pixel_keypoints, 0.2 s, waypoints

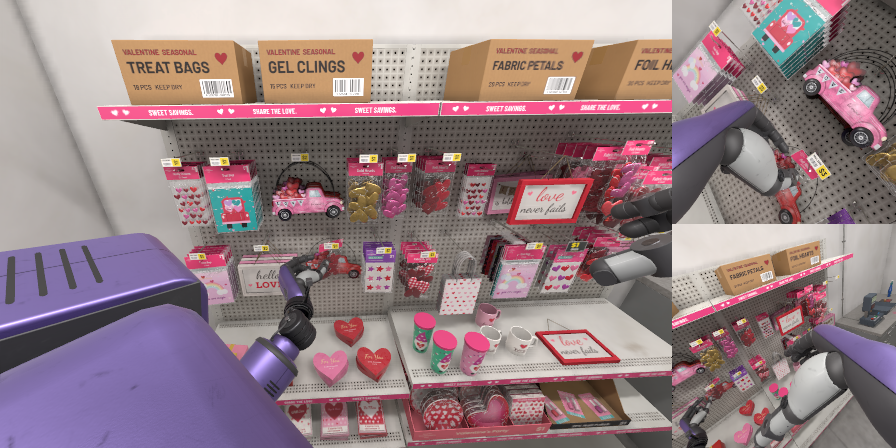R 356 16 320, -49 34 80, 76 -28 59, 168, tips 26 -19 216, 37 182 218, 7 183 219, -22 184 213, -49 181 180. L -76 148 1046, 54 -32 78, 84 23 -49, 24, tips 26 -47 218, 27 -117 220, 11 -77 130, -17 -71 114, -38 -69 103. Camera 1817, -1 -90 -44

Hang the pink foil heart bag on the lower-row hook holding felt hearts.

R912455499782562500798487499t500500500 L466582464490561468479555472t500504500i500496500m500500500r500501502l501501501
